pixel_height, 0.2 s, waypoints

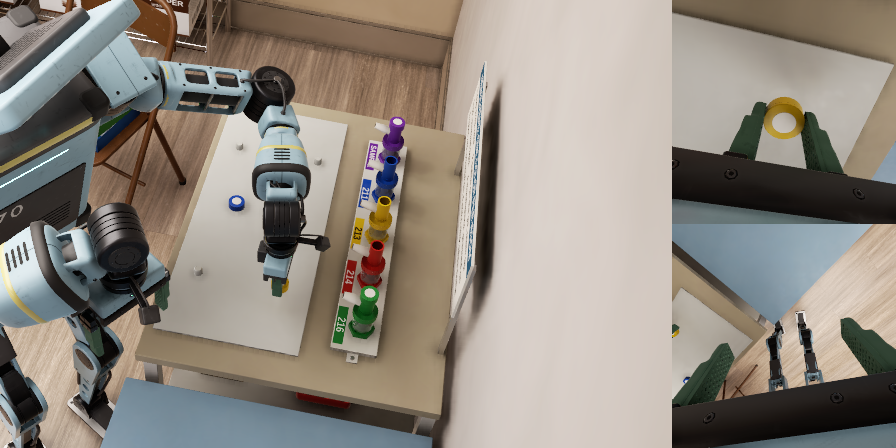R -189 1108 711, 0 100 0, -68 0 -73, 110. L 44 1460 1061, 4 100 -1, -18 0 -98, 37. Base. Camera 1534, 9 76 64, 99 -11 0

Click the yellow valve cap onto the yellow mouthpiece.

R129323426 L301262097500500497489 B500500500
